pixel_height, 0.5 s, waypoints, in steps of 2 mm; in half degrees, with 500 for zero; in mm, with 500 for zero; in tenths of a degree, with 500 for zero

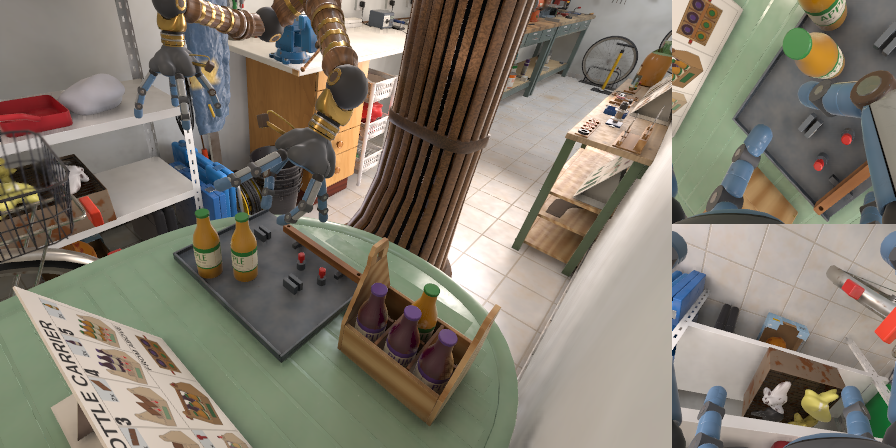R -417 442 1066, -3 100 -9, -89 -7 -44, 195, tips 0 -110 179, 109 0 179, 0 109 179, -109 0 179. L -83 454 630, -45 82 -35, -61 1 79, 42, tips 0 31 179, 142 0 161, 0 -31 178, -146 0 157. Base. Camera 1384, 6 60 79, 100 -10 0

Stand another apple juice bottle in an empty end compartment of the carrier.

R179111471500500500500 L247205463500509500500t500500500i504500496m500501500r500500500 B500500500
